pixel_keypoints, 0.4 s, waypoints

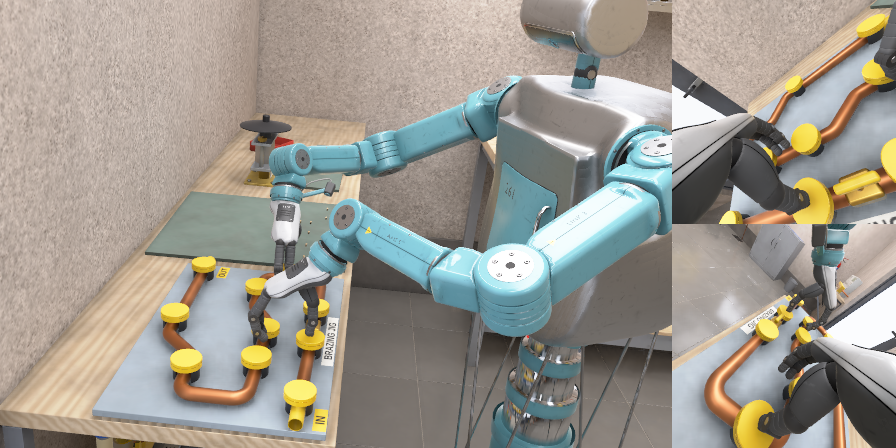R -100 94 1283, -9 91 40, -7 39 -92, 63, tips 14 8 125, 24 85 125, 7 86 126. L -83 177 1079, -6 93 38, 98 -2 20, 62, tips 14 -8 124, 24 -85 126, 6 -85 126. Base. Camera 634, 8 -93 -37

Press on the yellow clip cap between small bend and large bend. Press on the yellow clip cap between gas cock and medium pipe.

R459429488458502492451531478t501493500i500509500m500509500 L462506470488606472427608467t502509501i500491500m500491500 B500500500
